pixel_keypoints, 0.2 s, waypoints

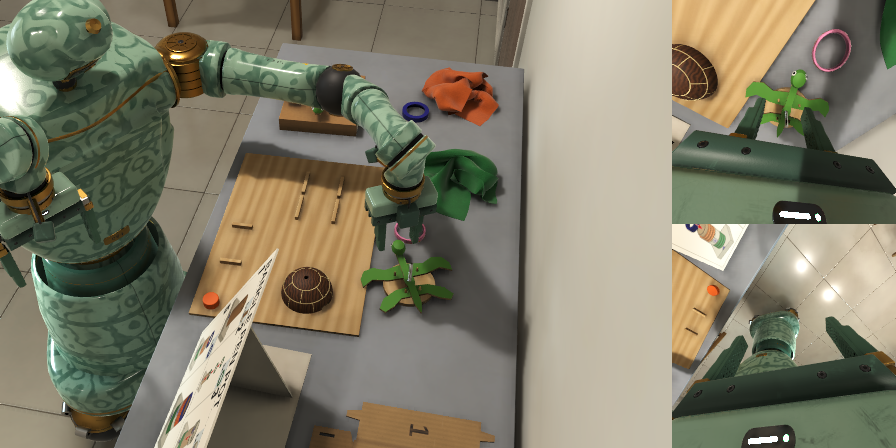R -407 46 1058, 0 67 74, -74 50 -45, 110. L 107 26 1269, 0 67 74, 96 -21 18, 51. Base. Camera 1047, 0 -67 -74

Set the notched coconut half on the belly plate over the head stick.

R196460500 L541455489562515494515538485 B500500500
